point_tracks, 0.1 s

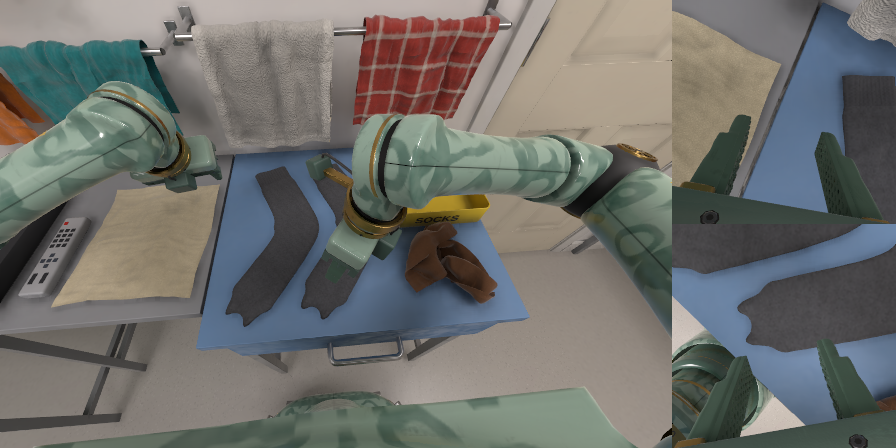R 10 56 399, -23 54 81, 46 -67 58, 50. L -257 -90 485, -14 6 99, 96 -22 15, 50. Base. Head -5 55. Camera 1282, 0 -57 -82
0: (367.1, 215.4, 0.301)
1: (330.8, 276.7, 0.378)
2: (351.1, 242.9, 0.419)
10: (167.2, 154.9, 0.366)
11: (218.5, 171.9, 0.490)
12: (179.8, 179.2, 0.480)
base: (0.000, 0.000, 0.000)
head: (-0.087, 0.961)

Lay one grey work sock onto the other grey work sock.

0: (368.5, 213.3, 0.302)
1: (334.9, 271.5, 0.385)
2: (354.1, 236.7, 0.422)
